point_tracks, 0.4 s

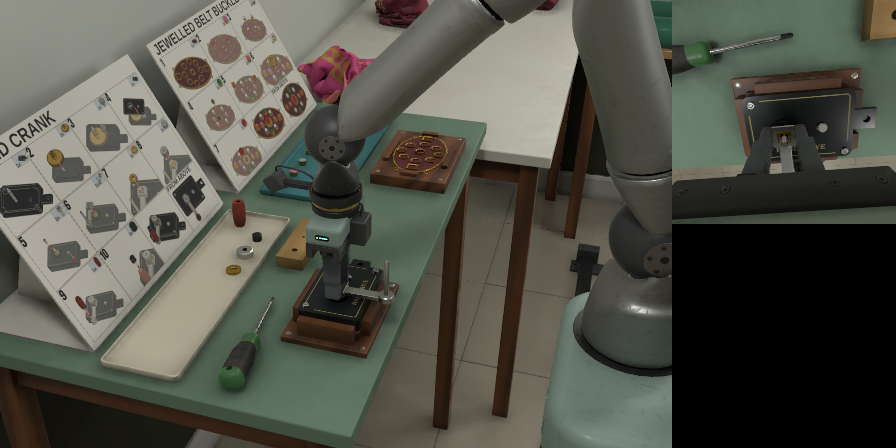R 1 82 1145, 1 86 51, 31 -49 81, 25. Camera 729, -1 -86 -52
0: (334.8, 206.8, 1.083)
1: (330.7, 291.4, 1.127)
2: (340.9, 273.5, 1.163)

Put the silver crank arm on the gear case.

0: (334.7, 206.8, 1.083)
1: (329.1, 294.1, 1.121)
2: (342.2, 271.0, 1.169)
